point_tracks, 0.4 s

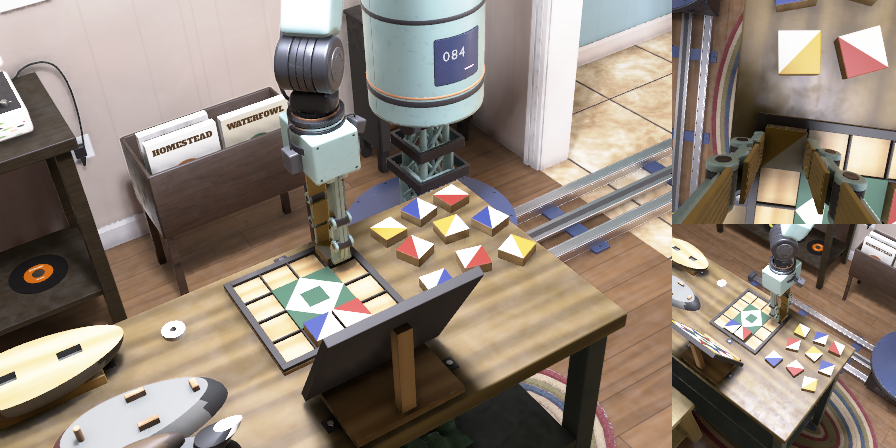R -7 28 1440, 9 78 61, 48 50 -72, 47. Camera 944, -9 -79 -61
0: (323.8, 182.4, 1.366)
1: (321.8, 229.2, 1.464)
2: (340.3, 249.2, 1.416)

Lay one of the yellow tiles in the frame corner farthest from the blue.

0: (323.8, 182.8, 1.367)
1: (320.0, 227.7, 1.469)
2: (342.1, 251.7, 1.412)
